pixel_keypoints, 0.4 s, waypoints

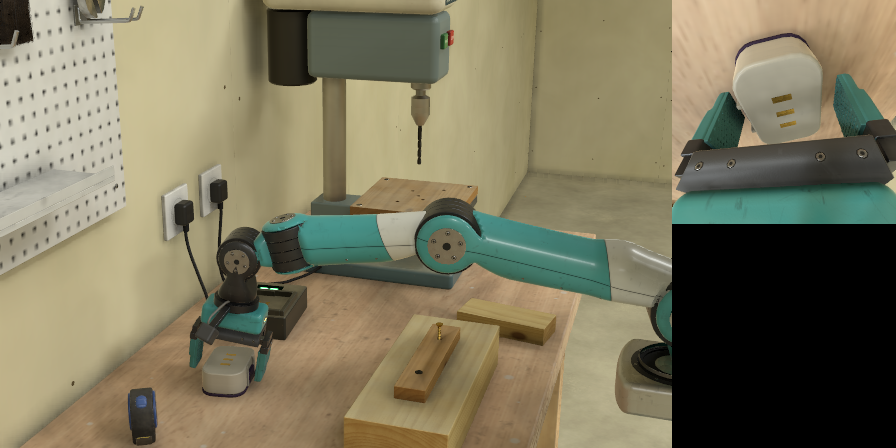R -170 219 1561, -15 93 34, -98 -19 9, 94. Camera 741, 0 -95 -32

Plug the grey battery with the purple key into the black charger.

R401603500409710502376700498
